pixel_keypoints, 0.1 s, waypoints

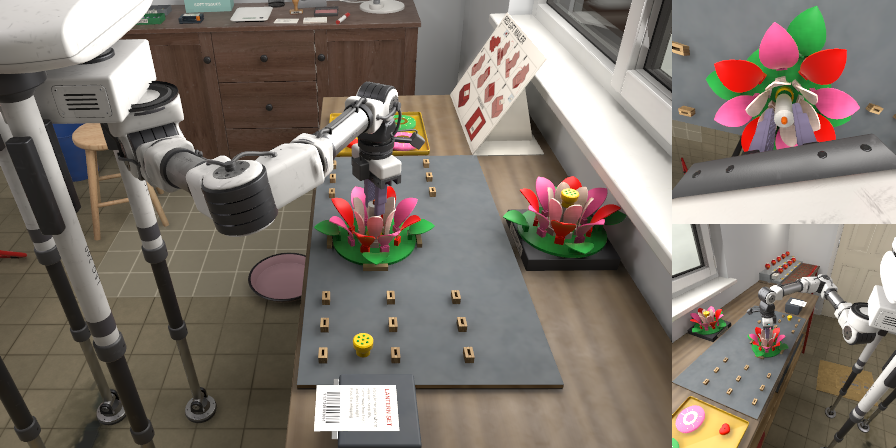R 80 -39 1152, 3 82 58, 48 49 -72, 25. Base. Camera 733, -3 -82 -57

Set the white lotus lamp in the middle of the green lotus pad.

R539395503533466500543479504 B500501500
